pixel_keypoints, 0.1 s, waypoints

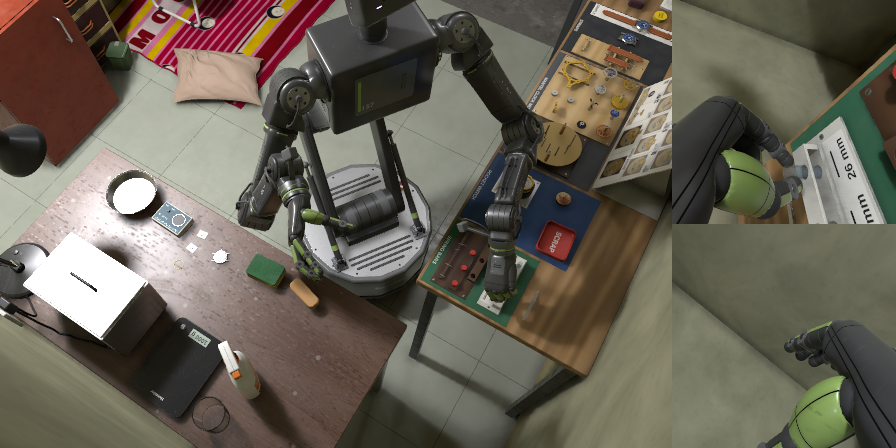R -3 51 1191, 83 52 -21, -56 73 -40, 96, tips 15 -12 123, 21 106 124, 4 106 125, -13 107 122, -28 104 102. L 428 181 1557, 42 57 71, 39 -82 42, 1, tips 14 -36 124, 16 -60 125, 7 -45 62, -10 -43 56, -22 -42 51. Base. Camera 2338, -3 -44 -90

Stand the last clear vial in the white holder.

R448490500513505500481570500 L653567500666596501663610499t500504500i500496500m500500500r501501500l501501502 B500500500
